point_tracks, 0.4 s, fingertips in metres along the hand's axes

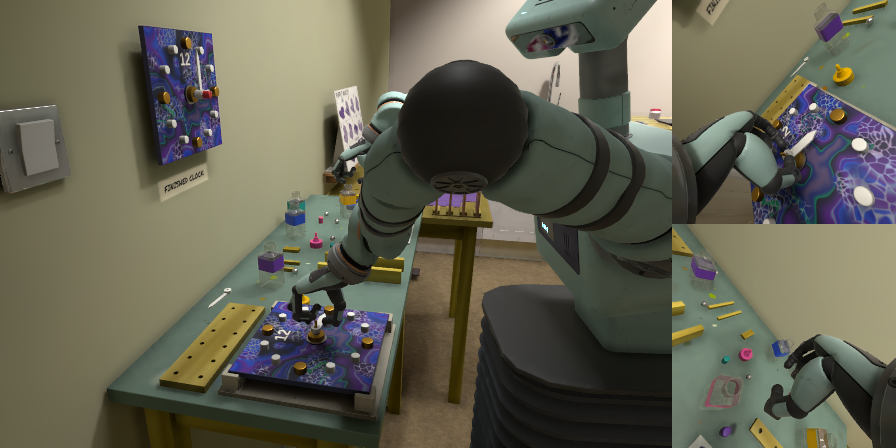R 40 -98 1128, 1 94 34, -99 -3 10, 16, tips 13 19 90, 14 60 91, 5 36 62. L -30 158 697, 1 94 33, 97 7 -23, 7, tips 15 -25 90, 15 -54 92, 6 -37 62. Base. Camera 430, -1 -94 -34
0: (351.0, 134.9, 1.088)
1: (358.1, 183.6, 1.126)
2: (343.7, 183.4, 1.130)
3 thumb: (0.013, 0.019, 0.090)
4 index: (0.014, 0.060, 0.091)
5 middle: (0.005, 0.036, 0.062)
10: (314.0, 253.7, 0.657)
11: (324.2, 326.5, 0.694)
12: (307.2, 324.3, 0.700)
13 thumb: (0.015, -0.025, 0.090)
14 index: (0.015, -0.054, 0.092)
15 middle: (0.006, -0.037, 0.062)
base: (0.000, 0.000, 0.000)

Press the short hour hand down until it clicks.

0: (350.8, 135.0, 1.088)
1: (358.0, 183.7, 1.126)
2: (343.5, 183.4, 1.130)
5 middle: (0.005, 0.037, 0.062)
10: (313.4, 254.8, 0.655)
11: (323.5, 327.7, 0.692)
12: (307.1, 325.6, 0.698)
13 thumb: (0.015, -0.028, 0.090)
14 index: (0.015, -0.051, 0.092)
